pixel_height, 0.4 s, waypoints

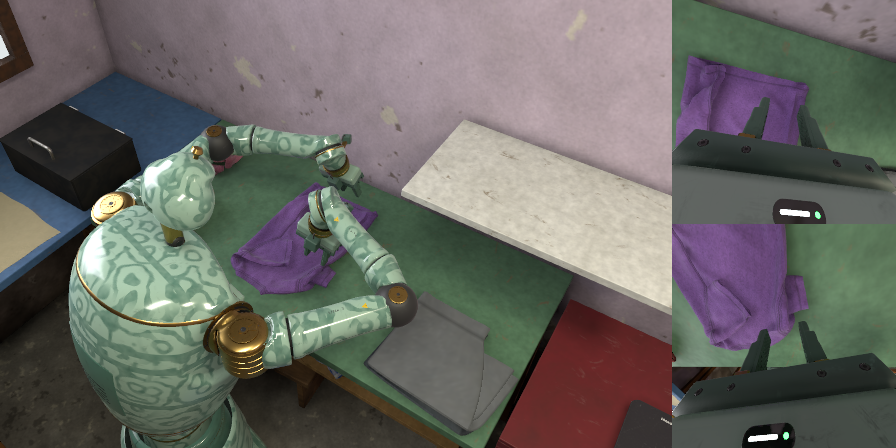R -54 1179 1023, -14 98 12, 83 18 -52, 40. L 38 1181 1273, 29 92 27, 81 -8 -58, 40. Base. Camera 1296, 0 72 69, 100 0 0

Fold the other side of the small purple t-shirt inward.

R320256119490504490500 L357191117495503496500 B500500500
